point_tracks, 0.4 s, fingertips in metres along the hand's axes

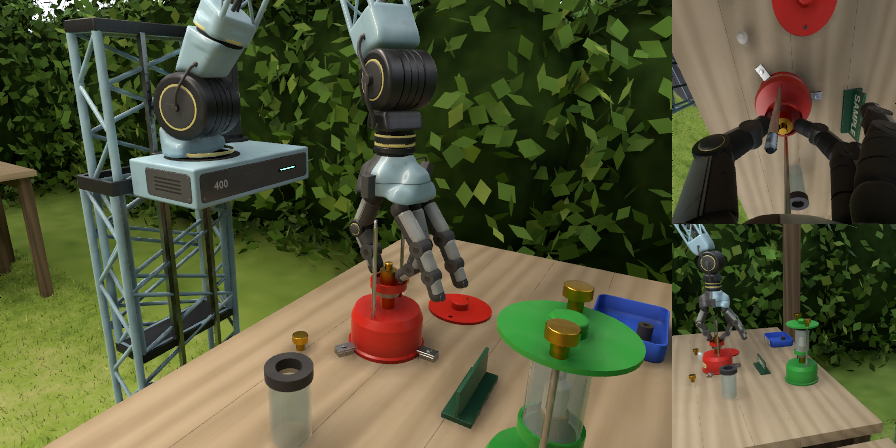R 85 64 737, 0 95 31, 71 22 -67, 29, tips 0 -28 175, 30 106 171, 0 24 178, -30 106 171. Camera 426, 0 -95 -31
0: (391.9, 189.1, 0.700)
1: (376.9, 259.4, 0.753)
2: (401.5, 268.0, 0.721)
3 thumb: (0.000, -0.028, 0.175)
4 index: (0.030, 0.106, 0.171)
5 middle: (0.000, 0.024, 0.178)
6 ring: (-0.030, 0.106, 0.171)

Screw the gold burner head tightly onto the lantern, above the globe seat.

0: (391.8, 188.7, 0.700)
1: (373.7, 263.2, 0.737)
2: (403.1, 262.9, 0.739)
3 thumb: (0.000, -0.027, 0.176)
4 index: (0.030, 0.124, 0.157)
5 middle: (0.000, 0.021, 0.179)
6 ring: (-0.030, 0.125, 0.157)
